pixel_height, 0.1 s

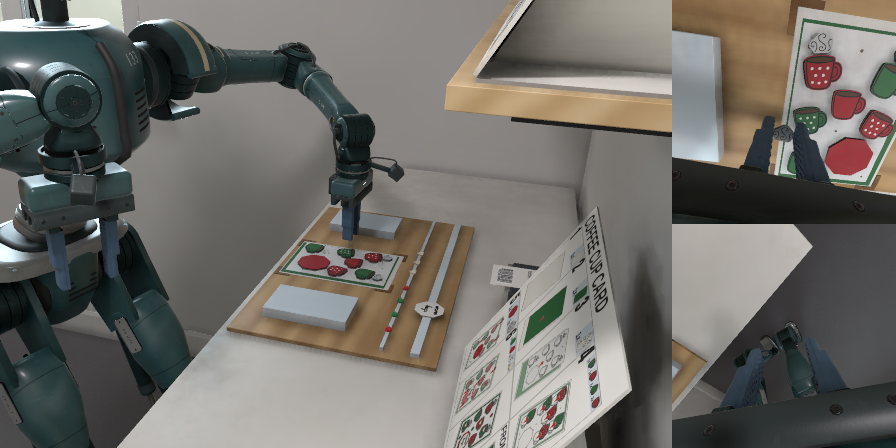R -281 368 695, -1 100 0, -78 -1 -63, 45. L 46 539 1223, 0 100 1, -38 1 -93, 22. Base. Camera 588, 1 39 92, 100 -3 0

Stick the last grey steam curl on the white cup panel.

L333238039499504500495
